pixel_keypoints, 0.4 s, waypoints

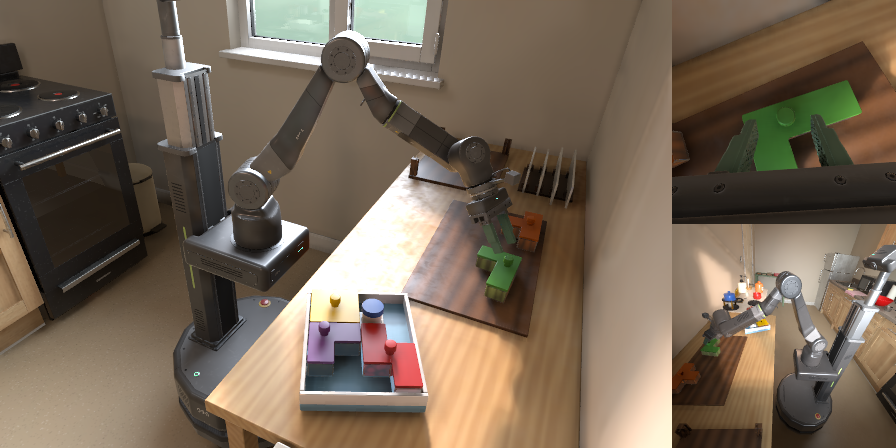R 395 45 1071, 38 92 6, -72 34 -61, 52. Base. Camera 1487, 3 -85 -52

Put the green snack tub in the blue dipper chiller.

R651480505 B500500500
